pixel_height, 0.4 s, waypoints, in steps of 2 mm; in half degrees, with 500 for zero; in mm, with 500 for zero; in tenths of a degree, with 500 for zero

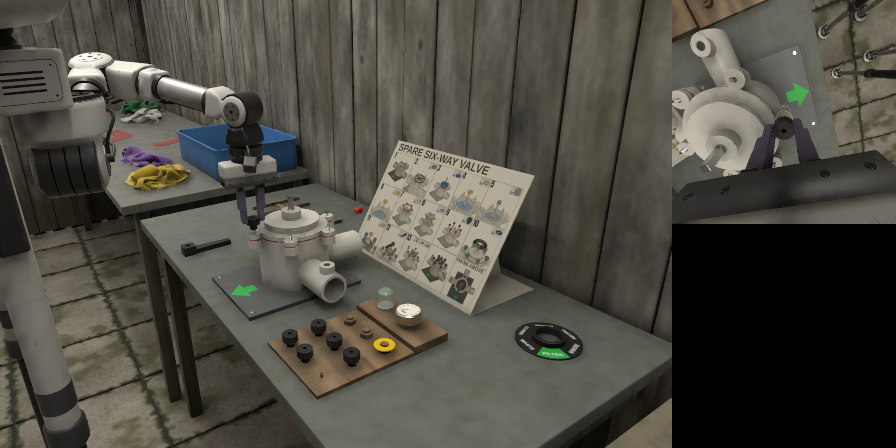R -189 372 1010, 0 100 0, -89 0 -46, 26. Base. Camera 1310, -1 37 93, 100 3 0

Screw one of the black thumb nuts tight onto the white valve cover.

R252218465500465500490 B500500500
